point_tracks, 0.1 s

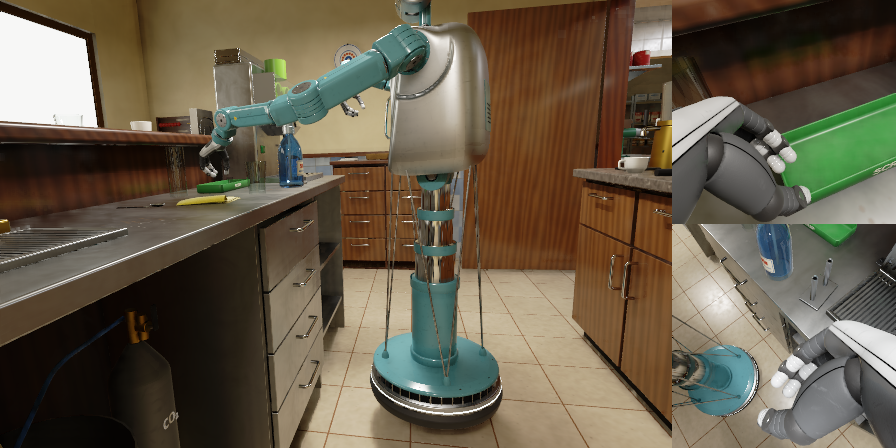R 102 -506 1734, 67 71 -22, -74 65 -16, 24, tips 15 27 124, 21 66 125, 4 67 125. L -398 -179 1343, 14 75 65, 99 -5 -16, 26, tips 15 -26 124, 21 -67 125, 4 -67 125. Base. Camera 1026, -4 -98 -18
0: (339.9, 91.3, 1.760)
1: (361.7, 105.6, 1.737)
2: (354.4, 111.5, 1.730)
3: (0.015, 0.027, 0.124)
4: (0.021, 0.066, 0.125)
5: (0.004, 0.067, 0.125)
10: (206.6, 139.7, 1.265)
11: (225.3, 170.2, 1.339)
12: (212.6, 171.1, 1.347)
13: (0.015, -0.026, 0.124)
14: (0.021, -0.067, 0.125)
15: (0.004, -0.067, 0.125)
base: (0.000, 0.000, 0.000)

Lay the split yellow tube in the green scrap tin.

0: (339.9, 91.3, 1.760)
1: (361.7, 105.5, 1.737)
2: (354.4, 111.6, 1.730)
5: (0.004, 0.066, 0.126)
10: (208.0, 144.4, 1.273)
11: (226.6, 174.5, 1.348)
12: (214.0, 175.4, 1.355)
